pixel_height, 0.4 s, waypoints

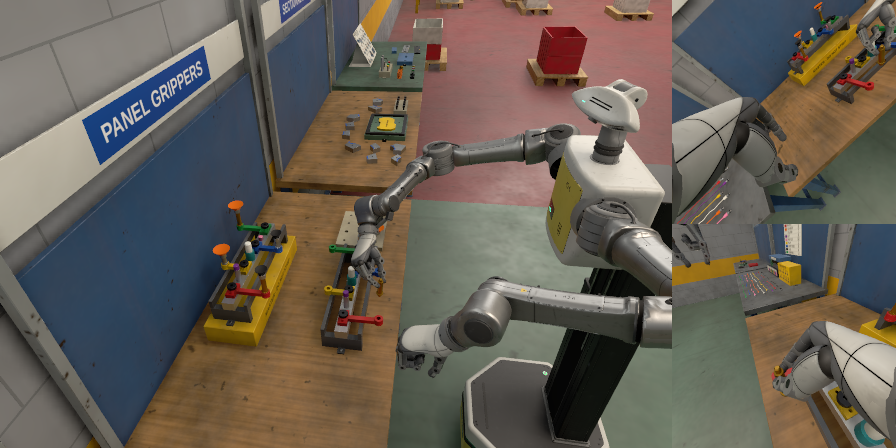R 85 936 991, 45 78 -44, -74 5 -67, 2, tips 16 37 134, 17 63 136, 7 49 68, -11 47 60. L 135 801 584, 0 100 0, 92 0 -38, 26, tips 14 -21 134, 16 -80 136, 7 -47 80, -11 -44 71. Base. Camera 1134, -3 58 81, 100 5 0

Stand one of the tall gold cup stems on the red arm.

R376297182495503495498t506531486i506470485m500500500r499500500 L418365333500500500501t500500500i499500500m500500500r500500500 B500500500
